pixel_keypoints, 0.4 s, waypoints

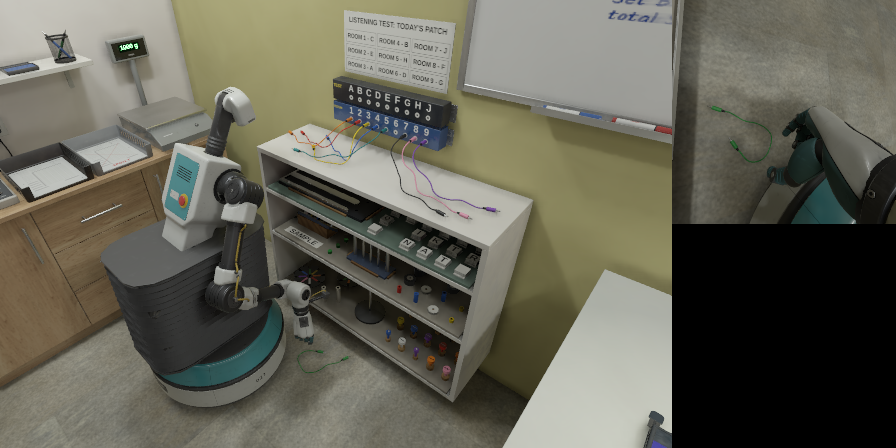R -115 445 1686, -6 52 85, 22 84 -49, 36, tips 16 11 124, 15 81 125, 7 43 74, -10 40 66, -21 40 59. Base. Camera 1549, -3 -81 -58

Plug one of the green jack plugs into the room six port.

R478648508470663496474672505t500517500i500485500m500500500r500500500l500500500 B500500500
